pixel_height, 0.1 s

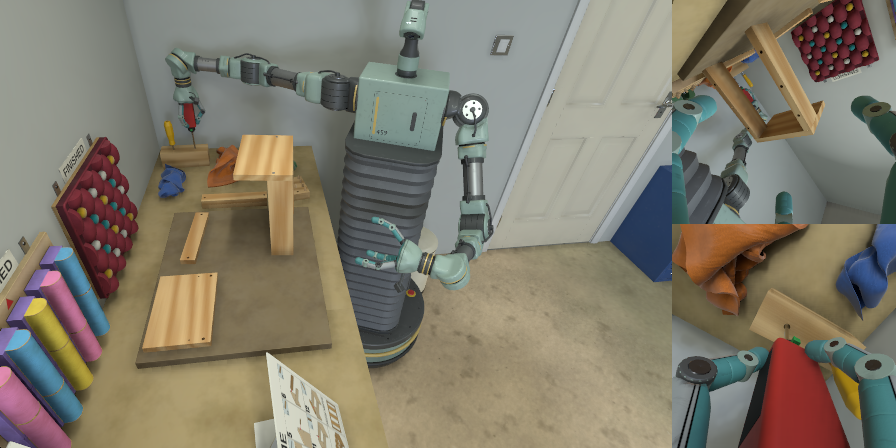R -553 709 1506, 1 100 1, -98 1 -22, 38, tips 0 -23 146, 28 13 146, -23 14 146. L 138 733 823, -92 0 40, -40 0 -92, 128, tips 0 72 147, 63 -36 147, -62 -36 146. Base. Camera 900, 4 63 78, 100 -6 0

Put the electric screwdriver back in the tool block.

R191126166500500500486t500536476i455475464m542476465 L368244168500500500501t500501500i500500500m500500500 B500500500
